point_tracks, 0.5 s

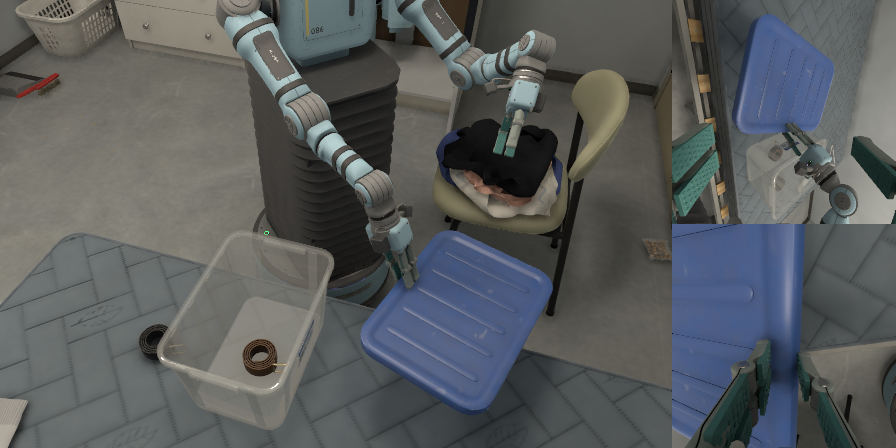R 152 114 1198, 32 80 50, -74 -11 66, 25. L 372 -158 1173, -26 96 6, -19 1 -98, 120. Camera 1216, 0 -69 -72
0: (388.3, 231.4, 1.138)
1: (411.5, 276.0, 1.183)
2: (394.9, 272.6, 1.213)
10: (521.1, 96.9, 1.166)
11: (509.8, 146.5, 1.104)
12: (501.7, 154.4, 1.242)

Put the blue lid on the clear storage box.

0: (389.0, 221.4, 1.116)
1: (408.5, 266.4, 1.168)
2: (400.9, 265.0, 1.182)
10: (524.7, 84.4, 1.144)
11: (513.4, 134.2, 1.082)
12: (504.7, 143.7, 1.220)
